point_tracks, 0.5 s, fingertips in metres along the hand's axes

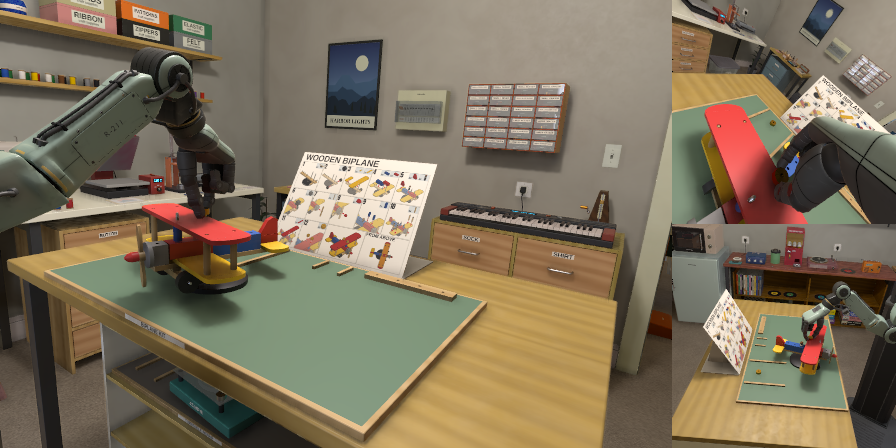R -258 -34 822, -6 97 23, 32 -20 93, 8, tips 13 38 149, 25 76 150, 8 54 85, -14 50 75. Base. Camera 332, 5 -97 -22
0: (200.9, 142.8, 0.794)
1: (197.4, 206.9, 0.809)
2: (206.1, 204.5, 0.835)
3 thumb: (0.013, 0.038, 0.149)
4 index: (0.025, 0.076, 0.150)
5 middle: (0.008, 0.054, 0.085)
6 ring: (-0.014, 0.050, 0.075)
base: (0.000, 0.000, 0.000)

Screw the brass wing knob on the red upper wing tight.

0: (200.6, 142.9, 0.794)
1: (196.0, 207.3, 0.806)
2: (206.9, 204.4, 0.838)
3 thumb: (0.019, 0.033, 0.148)
4 index: (0.021, 0.080, 0.150)
6 ring: (-0.014, 0.050, 0.074)
